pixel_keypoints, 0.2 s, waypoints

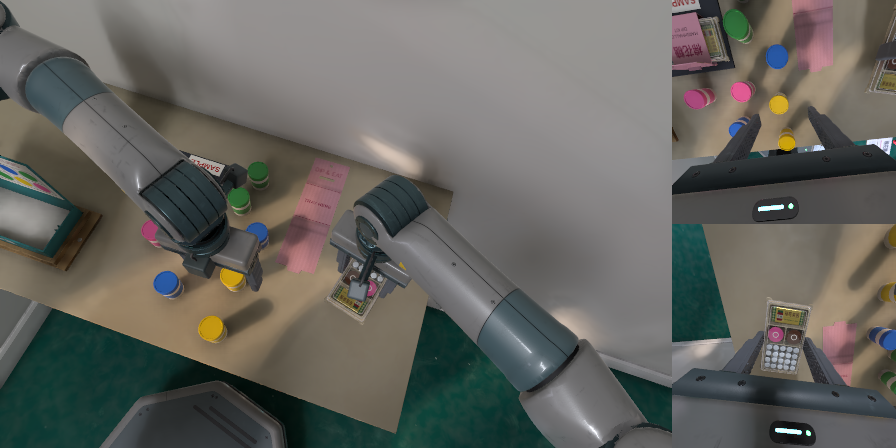R 50 95 717, -6 42 91, -85 -50 17, 73. L -180 84 683, -6 42 91, 95 29 -7, 88. Base. Camera 1566, 6 -42 -91

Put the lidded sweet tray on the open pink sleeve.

R521474484528550479500492495 L377534501 B500500500
